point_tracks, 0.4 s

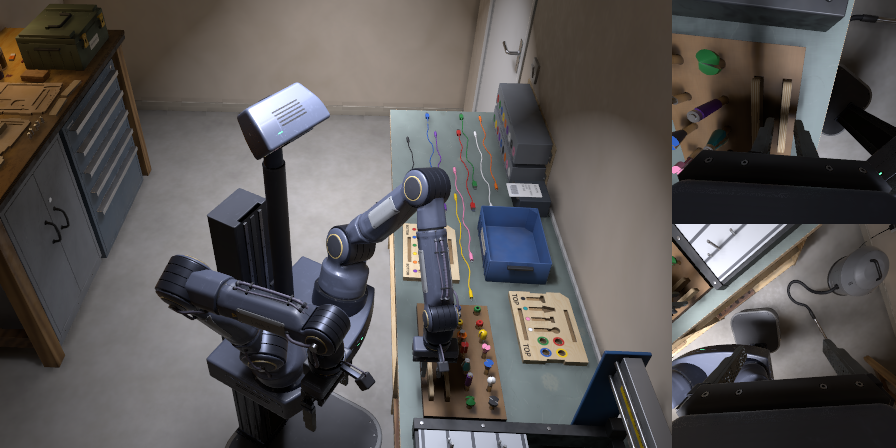R -17 352 1218, 0 75 66, -52 56 -64, 110. L 250 390 1618, 0 75 66, -100 -3 3, 28. Base. Camera 1426, 0 -75 -66
0: (325.9, 364.2, 1.139)
1: (343.4, 376.6, 1.260)
2: (308.4, 425.7, 1.177)
10: (435.0, 342.8, 1.538)
11: (420.9, 370.7, 1.619)
12: (439.3, 371.5, 1.617)
base: (0.000, 0.000, 0.000)

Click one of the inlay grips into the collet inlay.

0: (325.9, 364.2, 1.139)
1: (343.4, 376.7, 1.260)
2: (308.4, 425.8, 1.177)
10: (434.2, 346.6, 1.551)
11: (425.6, 374.6, 1.630)
12: (433.2, 374.9, 1.630)
